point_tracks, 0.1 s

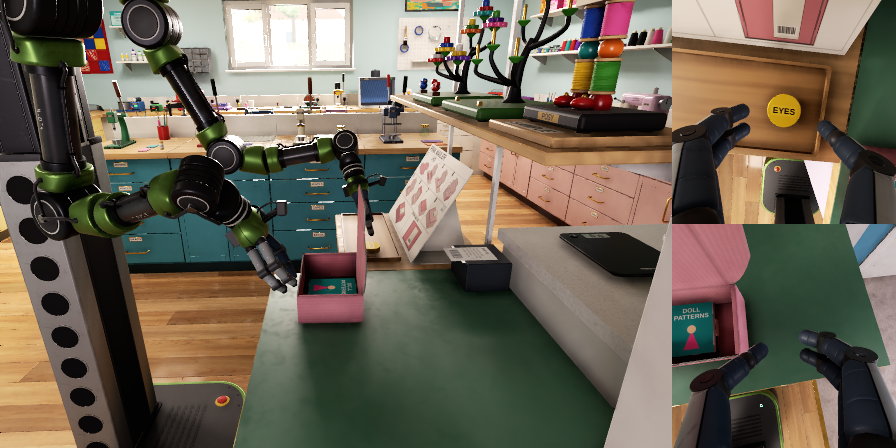R -90 99 767, 57 80 17, -6 25 -97, 34, tips 0 -26 145, 12 25 146, -12 25 146. L 95 1 1198, 29 89 36, 4 37 -93, 75, tips 0 46 146, 12 -46 147, -12 -45 147. Base. Camera 514, -1 -94 -35
0: (248.0, 224.7, 0.746)
1: (289.2, 270.9, 0.793)
2: (284.4, 281.5, 0.741)
3: (0.000, -0.026, 0.145)
4: (0.012, 0.025, 0.146)
5: (-0.012, 0.025, 0.146)
10: (356.7, 185.6, 1.154)
11: (369.6, 229.5, 1.154)
12: (365.8, 217.5, 1.242)
13: (0.000, 0.046, 0.146)
14: (0.012, -0.046, 0.147)
15: (-0.012, -0.045, 0.147)
base: (0.000, 0.000, 0.000)

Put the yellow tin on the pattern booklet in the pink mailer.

0: (248.1, 224.6, 0.747)
1: (289.3, 270.8, 0.793)
2: (284.4, 281.5, 0.741)
10: (359.6, 191.1, 1.160)
11: (370.4, 235.4, 1.160)
12: (366.7, 223.0, 1.248)
13: (0.000, 0.047, 0.146)
15: (-0.012, -0.046, 0.147)
